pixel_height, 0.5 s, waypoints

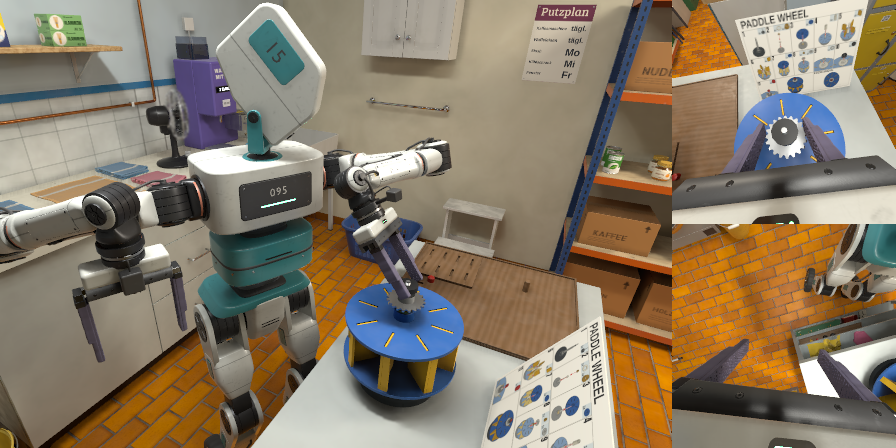R -335 507 555, 0 100 0, 80 0 59, 128. L 178 497 728, 52 79 -31, -51 -1 -86, 68. Base. Camera 768, 1 44 90, 100 -3 0

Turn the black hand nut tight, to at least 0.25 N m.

R142336260500500500500 L408284269507409562500 B500500500
